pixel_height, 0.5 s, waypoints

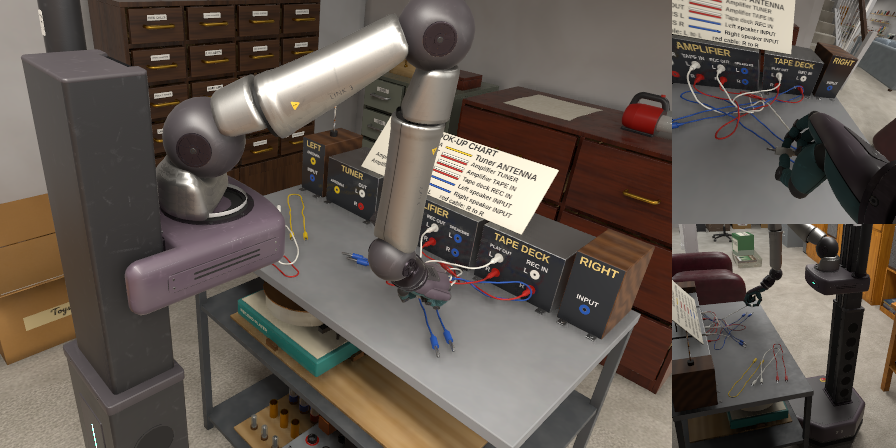R 199 615 891, -10 90 43, 93 -7 36, 0, tips 16 35 105, 19 55 107, 7 45 63, -10 43 56, -22 42 51. Base. Camera 697, 3 46 89, 100 -6 0

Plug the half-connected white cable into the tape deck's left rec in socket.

R448292090495579500501t505515492i503486491m500500500r500500500l501499501 B500500500
